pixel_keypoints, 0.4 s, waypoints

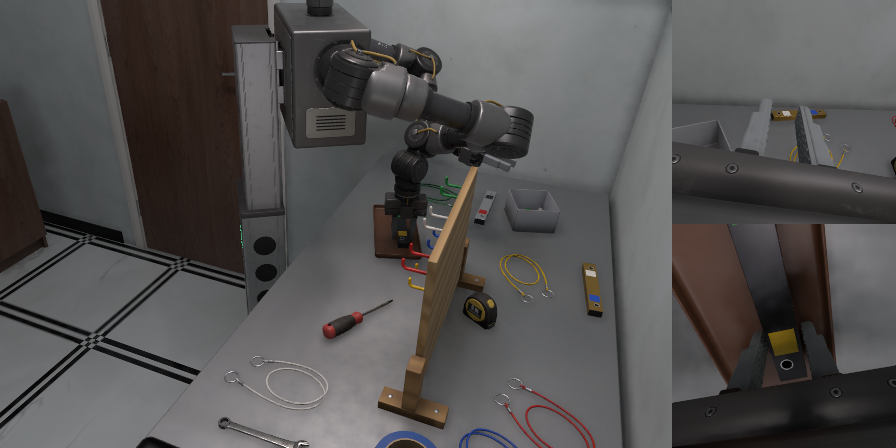R 185 29 1497, -2 85 52, 100 4 -2, 36. L 460 -159 1435, 77 44 -46, -63 39 -67, 26. Base. Camera 814, 2 -86 -52

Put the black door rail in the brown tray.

R569457499553513499577514499 B500500500
